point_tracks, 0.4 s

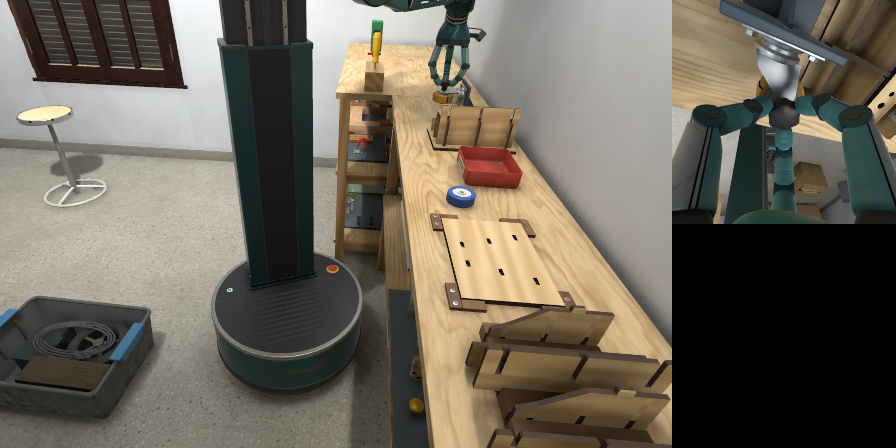R 318 -416 1142, -5 89 44, -21 43 -88, 27, tips 0 -21 153, 19 11 153, -20 11 153. Base. Camera 1244, 3 -83 -56
0: (452.5, 33.2, 1.089)
1: (444.6, 78.3, 1.163)
2: (445.2, 80.0, 1.121)
3: (0.000, -0.021, 0.153)
4: (0.019, 0.011, 0.153)
5: (-0.020, 0.011, 0.153)
base: (0.000, 0.000, 0.000)

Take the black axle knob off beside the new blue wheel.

0: (450.5, 33.3, 1.088)
1: (443.1, 78.7, 1.154)
2: (446.4, 79.9, 1.129)
3: (0.000, 0.010, 0.133)
4: (-0.018, -0.010, 0.124)
5: (0.017, -0.009, 0.125)
